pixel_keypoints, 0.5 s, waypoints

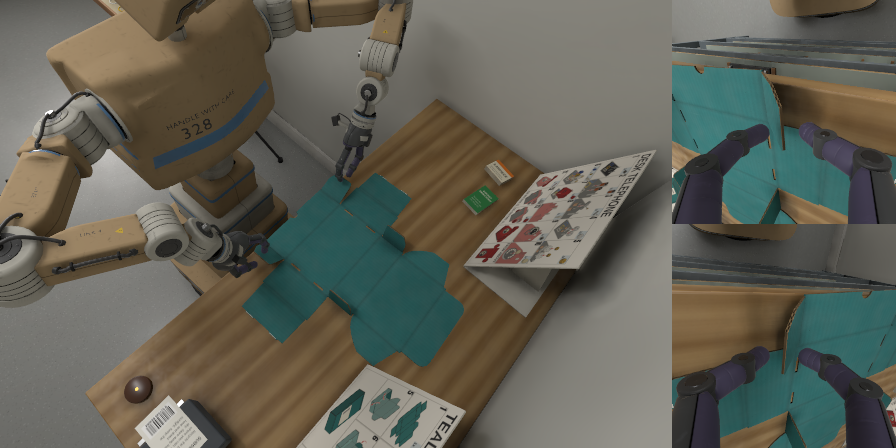R -185 78 912, 32 20 93, 58 -81 -3, 25, tips 0 -21 146, 0 21 147. L 26 -134 1046, -26 78 56, 55 -36 75, 26, tips 0 21 146, 0 -21 147. Base. Camera 1755, 8 -46 -88

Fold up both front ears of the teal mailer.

R404526522426546519436527520t500500500i500500500 L513378491507434495496442489t500500500i500499500 B500500500
